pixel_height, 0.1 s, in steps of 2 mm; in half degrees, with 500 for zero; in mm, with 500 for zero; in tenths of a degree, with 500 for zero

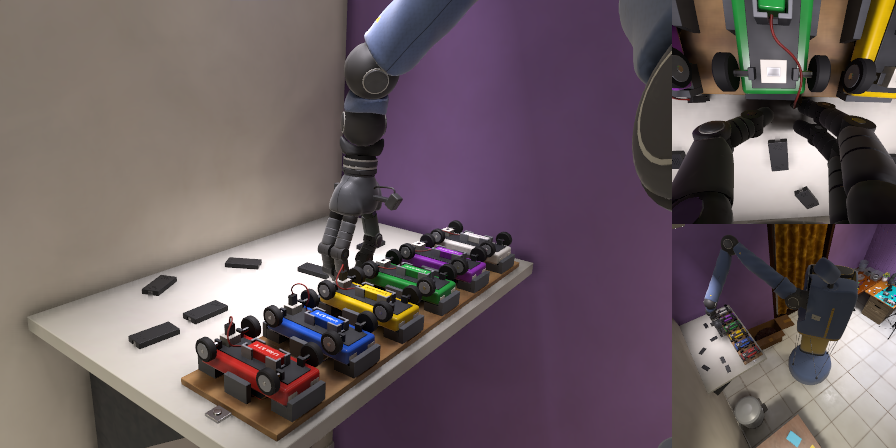R 41 400 968, -4 100 -5, -63 -7 -77, 28, tips 0 -25 177, 15 27 178, -15 24 178. Base. Camera 1231, 1 31 95, 100 -3 0

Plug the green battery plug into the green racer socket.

R349268417500500500481t500513495i500488496m500491496 B500500500
